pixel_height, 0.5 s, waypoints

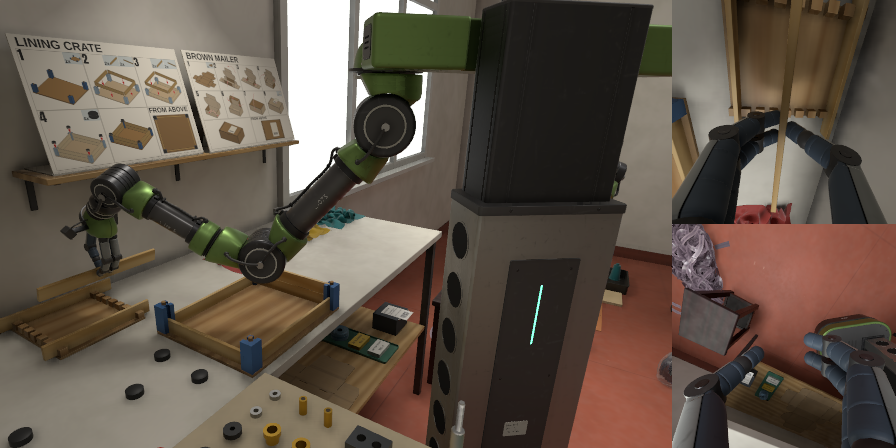R 745 424 1254, 0 100 8, 2 8 -100, 44, tips 0 -31 146, 12 30 146, -12 30 146. L -547 423 938, -12 99 7, -85 -14 51, 1, tips 0 8 143, 12 -10 146, -12 -10 146. Base. Camera 553, 1 31 95, 100 -2 0

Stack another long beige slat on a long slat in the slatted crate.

R572234129500500500501t500500500i500501500m500501500 L129264128498500495499t500477487i500523487m500522489 B500500500
